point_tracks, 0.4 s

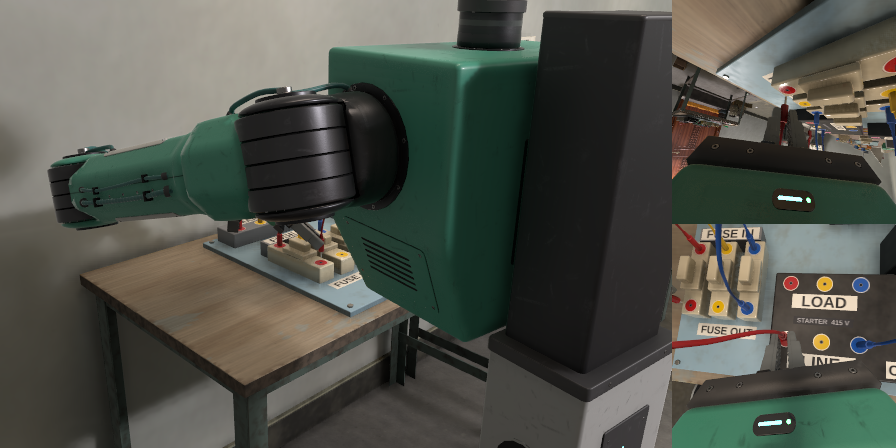R 160 -3 1383, -50 67 55, 51 -29 81, 11. L -39 34 1284, 71 66 26, -3 -34 94, 11. Base. Camera 558, 2 -94 -34
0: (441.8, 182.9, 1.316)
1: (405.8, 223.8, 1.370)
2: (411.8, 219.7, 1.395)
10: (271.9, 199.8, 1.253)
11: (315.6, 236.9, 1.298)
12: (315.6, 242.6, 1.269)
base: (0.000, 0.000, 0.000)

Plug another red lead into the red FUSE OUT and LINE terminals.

0: (441.3, 188.7, 1.321)
1: (406.6, 228.6, 1.379)
2: (410.4, 225.9, 1.395)
10: (271.7, 205.6, 1.256)
11: (315.3, 243.3, 1.297)
12: (315.3, 247.0, 1.278)
base: (0.000, 0.000, 0.001)
